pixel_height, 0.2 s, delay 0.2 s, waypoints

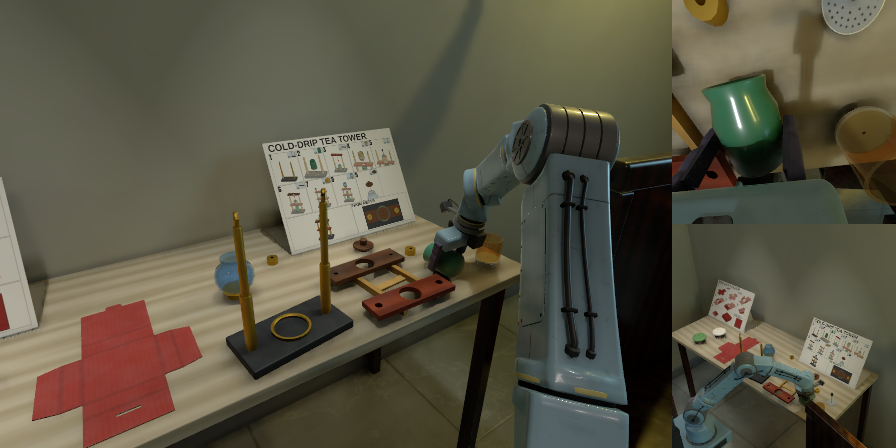R 282 446 812, -13 97 20, 86 0 52, 71. Camera 477, 0 40 92, 100 1 0

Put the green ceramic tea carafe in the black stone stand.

R453255032470500482500
